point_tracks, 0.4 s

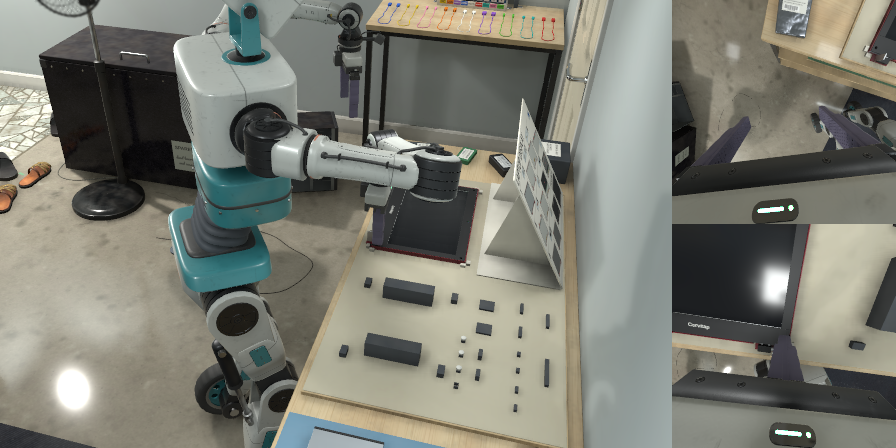R 101 36 1622, -1 81 58, -26 56 -79, 0. L 38 -357 1985, -1 82 58, 17 57 -80, 128. Base. Camera 1003, 1 -82 -58
0: (379.2, 196.2, 1.553)
1: (377.7, 235.4, 1.630)
2: (376.0, 240.2, 1.614)
10: (348.6, 63.5, 1.916)
11: (352.7, 113.1, 1.925)
12: (343.2, 91.8, 2.044)
base: (0.000, 0.000, 0.000)

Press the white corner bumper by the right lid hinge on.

0: (380.1, 192.1, 1.544)
1: (378.4, 231.8, 1.622)
2: (376.7, 236.5, 1.606)
10: (349.3, 63.4, 1.916)
11: (353.2, 113.1, 1.926)
12: (343.7, 91.8, 2.045)
